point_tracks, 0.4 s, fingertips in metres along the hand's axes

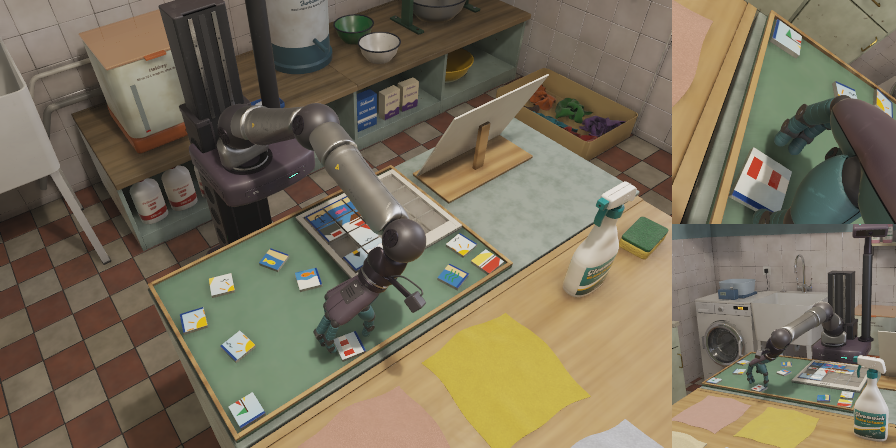R 24 218 1064, 3 71 70, -93 28 -25, 58, tips 15 10 125, 24 83 126, 6 83 126, -10 40 66, -22 40 59. Base. Camera 950, -5 -71 -70
0: (346.5, 297.9, 0.980)
1: (365.9, 329.9, 1.074)
2: (328.5, 343.4, 1.054)
3 thumb: (0.015, 0.010, 0.125)
4 index: (0.024, 0.083, 0.126)
5 middle: (0.006, 0.083, 0.126)
6 ring: (-0.010, 0.040, 0.066)
7 little: (-0.022, 0.040, 0.059)
base: (0.000, 0.000, 0.000)

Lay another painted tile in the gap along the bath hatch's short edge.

0: (346.8, 304.9, 0.994)
1: (364.3, 336.5, 1.087)
2: (330.7, 348.8, 1.069)
3 thumb: (0.015, 0.016, 0.125)
4 index: (0.024, 0.077, 0.126)
5 middle: (0.006, 0.077, 0.126)
7 little: (-0.021, 0.040, 0.059)
